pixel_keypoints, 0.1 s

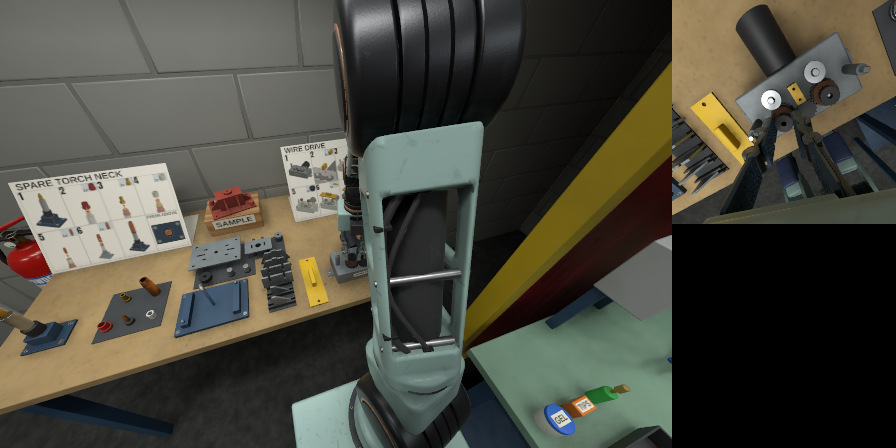R 50 90 685, 0 74 68, 100 0 1, 25. Base. Camera 1478, 0 -74 -67

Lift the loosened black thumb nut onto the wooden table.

R518499499513544495519540504 B500500500
